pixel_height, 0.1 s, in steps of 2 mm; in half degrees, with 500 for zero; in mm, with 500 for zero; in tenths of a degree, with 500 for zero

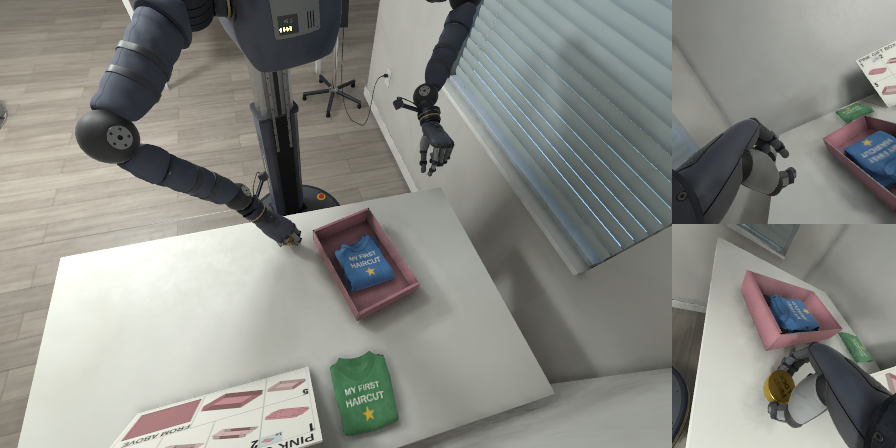R -116 853 480, 6 100 5, 93 -4 -36, 43, tips 15 16 124, 24 75 125, 6 74 125, -10 43 56, -22 42 51. L 302 665 612, -6 84 -54, -32 50 81, 7, tips 15 -31 124, 15 -62 125, 6 -43 74, -10 -40 66, -21 -39 60. Base. Camera 1677, 4 85 53, 100 -5 0

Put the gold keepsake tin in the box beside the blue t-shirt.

R285233421500499500485t501516498i499492499m500493498r500500500l501499500 L426169506500500500499t500500500i499500500m500500500l501500500 B500500500
